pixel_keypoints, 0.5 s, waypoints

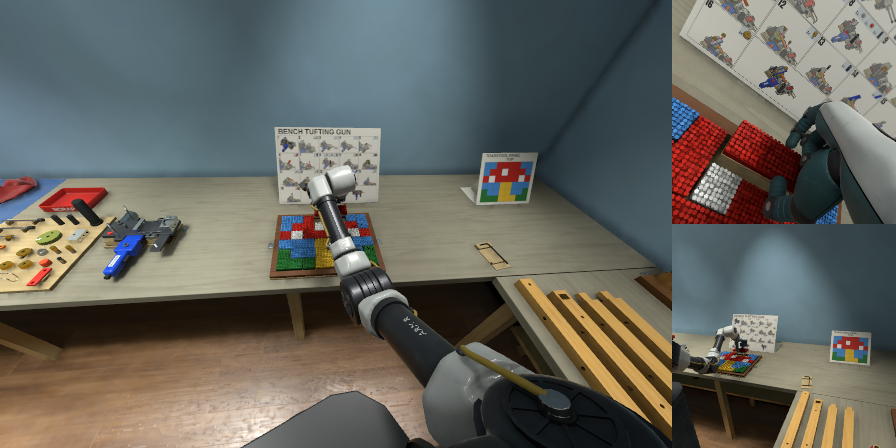R -18 -50 824, -4 72 69, -9 -69 72, 21, tips 17 21 107, 17 70 108, 6 45 63, -10 42 56, -22 42 51. Base. Head -26 38. Camera 600, 5 -72 -69

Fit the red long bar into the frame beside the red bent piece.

R493447524495490529494483516t500507498i501492498m500500500r500499501l501499501 B500500500
